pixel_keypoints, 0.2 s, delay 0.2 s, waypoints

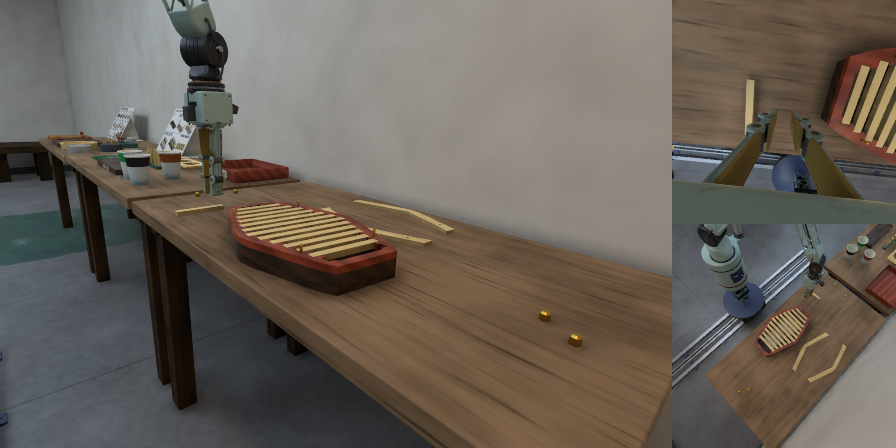R -333 -104 1047, -2 96 27, 66 22 -72, 28. Camera 307, 4 -96 -29

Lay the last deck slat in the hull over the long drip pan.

R361382554361444553368447555
